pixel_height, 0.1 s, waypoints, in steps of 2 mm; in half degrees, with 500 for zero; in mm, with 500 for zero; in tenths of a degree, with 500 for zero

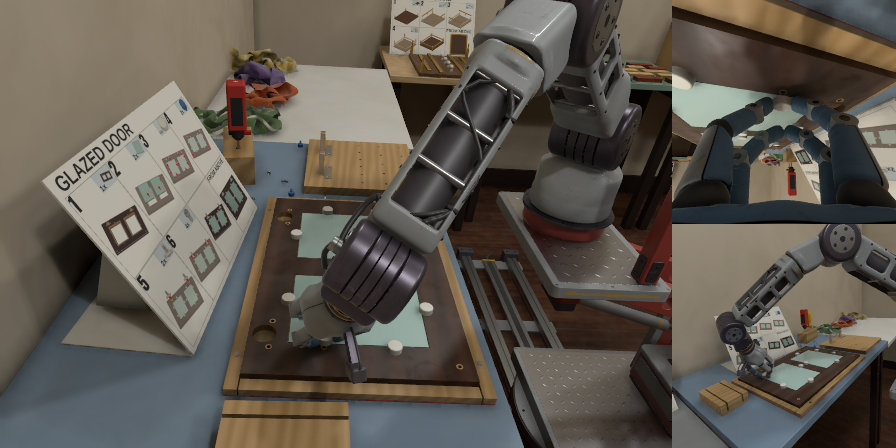R 7 482 510, -18 81 56, -95 0 -30, 16, tips 18 -18 147, 18 15 147, -18 7 144, -18 -8 144. Base. Camera 1356, 3 53 85, 100 -5 0

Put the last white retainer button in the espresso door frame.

R321326435499500500485t500506498i500492497m500500500r500500500 B500500500
